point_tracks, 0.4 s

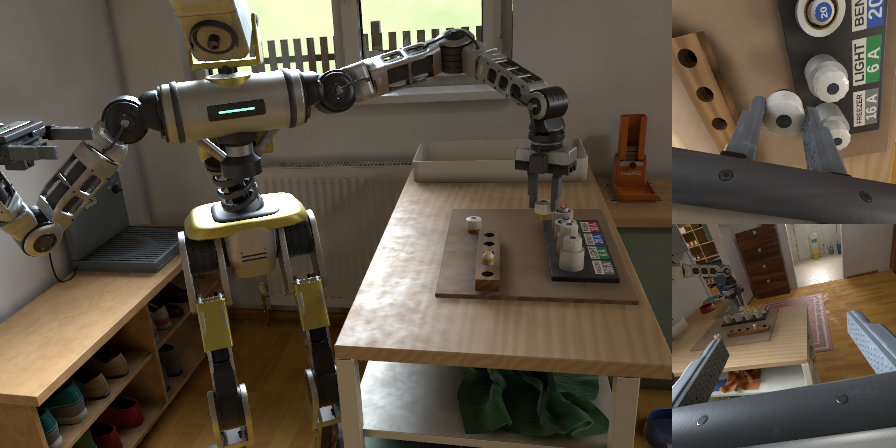R -440 -134 1040, 99 3 -11, -11 38 -92, 110. L 433 -43 1312, 8 93 36, 77 17 -61, 34. Base. Camera 599, -9 -93 -36
0: (0.1, 141.1, 1.053)
1: (86.8, 132.3, 1.100)
2: (47.1, 152.6, 0.980)
10: (544.9, 146.3, 1.269)
11: (555.7, 204.3, 1.295)
12: (530.4, 200.5, 1.329)
base: (0.000, 0.000, 0.000)

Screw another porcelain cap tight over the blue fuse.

0: (0.1, 141.0, 1.053)
1: (86.8, 132.3, 1.100)
2: (47.2, 152.6, 0.980)
10: (566.5, 143.3, 1.318)
11: (575.0, 196.7, 1.359)
12: (553.6, 198.2, 1.362)
